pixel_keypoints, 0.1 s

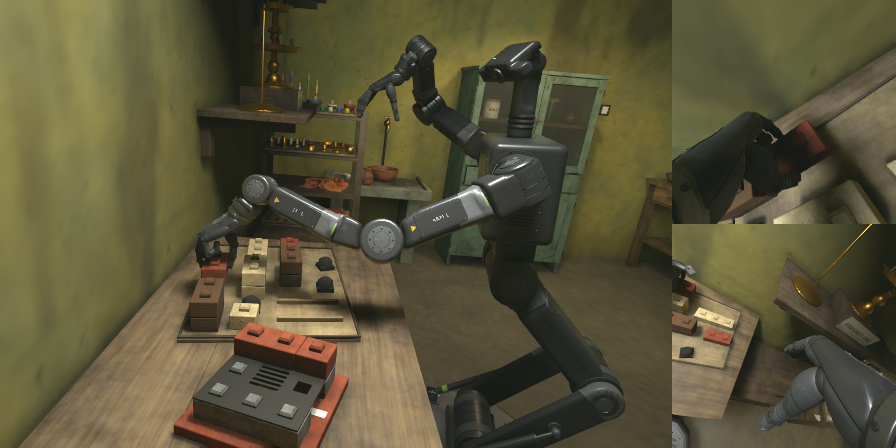R 132 -338 1341, -8 95 31, -97 -14 19, 96, tips 15 -12 123, 21 106 124, 4 106 125, -13 107 122, -28 104 102. L -295 96 1058, -8 95 31, 99 4 13, 33, tips 17 -14 124, 15 -80 125, 6 -44 65, -10 -41 58, -21 -41 53. Base. Camera 1324, 8 -95 -31

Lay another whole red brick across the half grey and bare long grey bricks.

R545277500 L380463460389536460372535463t499488499i501513499m500500498r500499499l500499498 B500500500
